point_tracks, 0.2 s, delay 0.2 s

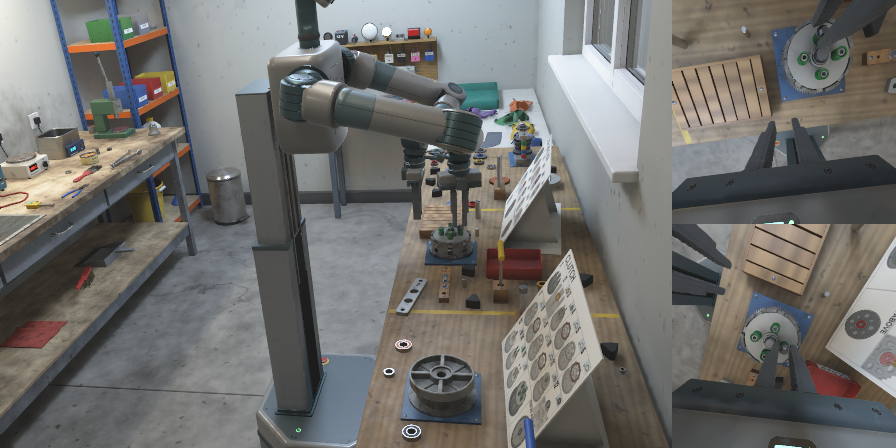R 389 -7 2034, 9 91 40, 100 -9 -2, 19. L 269 -34 2136, 9 92 39, -20 40 -89, 29. Base. Camera 953, -10 -91 -40
0: (458.2, 185.0, 1.986)
1: (452.6, 221.3, 2.034)
2: (464.9, 220.2, 2.034)
10: (415.0, 178.3, 2.089)
11: (416.0, 215.5, 2.114)
12: (417.3, 209.7, 2.158)
base: (0.000, 0.000, 0.000)

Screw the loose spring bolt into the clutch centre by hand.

0: (457.9, 185.2, 1.985)
1: (456.7, 223.4, 2.017)
2: (460.5, 218.6, 2.048)
10: (415.1, 178.3, 2.089)
11: (416.0, 215.5, 2.114)
12: (417.3, 209.7, 2.158)
